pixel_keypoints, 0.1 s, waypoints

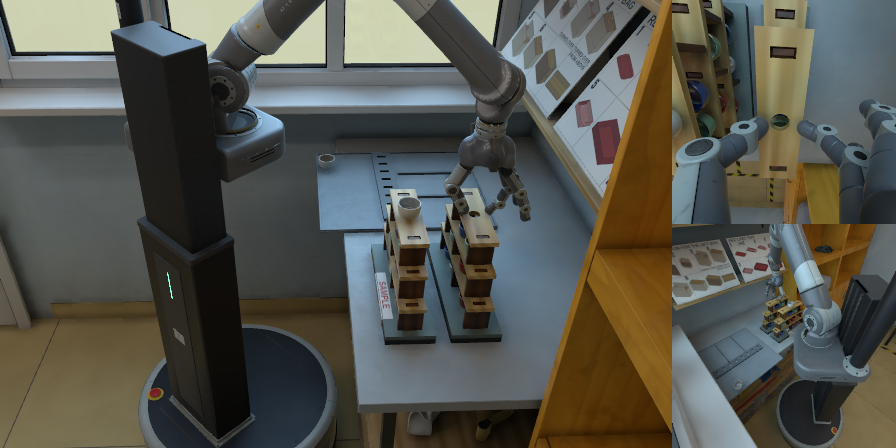R 304 -39 1376, -1 82 57, 100 -1 4, 33, tips 0 -30 175, 30 95 176, 0 26 177, -30 94 176. Base. Camera 1015, 1 -82 -58

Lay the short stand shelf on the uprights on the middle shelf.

R648398500631472500648471500t500511496i500511494m500482493r500512494 B500500500
